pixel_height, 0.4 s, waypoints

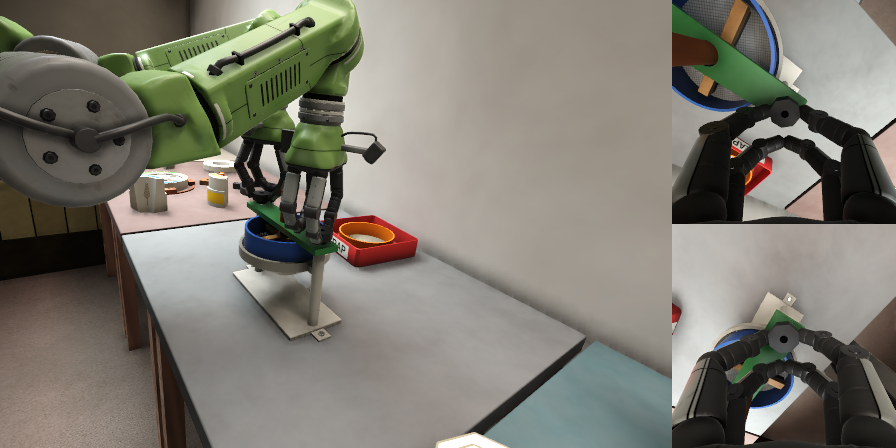R -16 189 487, 0 100 -1, -33 -1 -94, 25, tips 18 -20 146, 18 21 146, -18 6 141, -18 -6 141. L -110 187 655, 0 100 0, -94 0 33, 26, tips 19 21 146, 18 -21 146, -18 -6 142, -18 6 142. Base. Camera 355, 4 34 94, 99 -11 0

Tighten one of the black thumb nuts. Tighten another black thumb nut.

R318225166501602500485t500513495i500480493m500495499r500505498 L271192168500602501485t500485495i500520493m500505498r500496498 B500500500
